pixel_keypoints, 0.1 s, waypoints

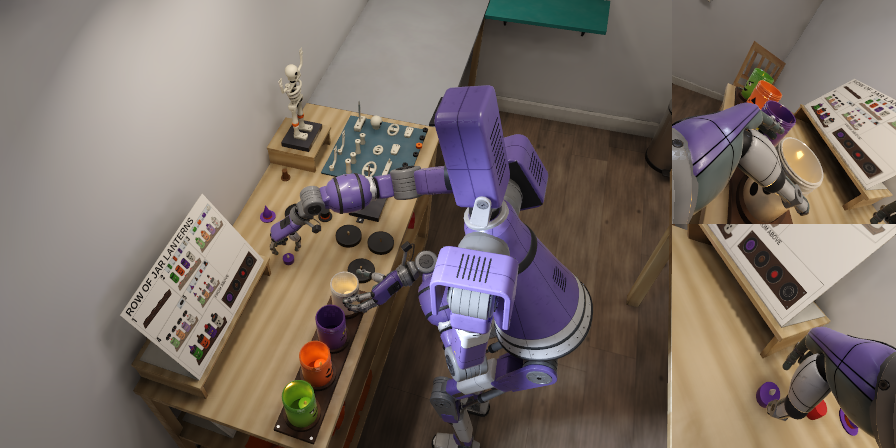R -160 84 1877, 6 63 77, -98 17 -7, 33, tips 15 14 124, 15 80 126, 6 43 74, -10 40 66. L 52 184 1700, -85 1 52, 35 -73 58, 96, tips 15 9 124, 21 -103 125, 3 -103 126, -13 -103 122. Base. Camera 1552, -6 -64 -77

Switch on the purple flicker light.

R445504503460537503441542503t500500500i500500500m500500500r499500499 L554595501522571499511615501t500500500i501500500m500500500r500501500 B500500500
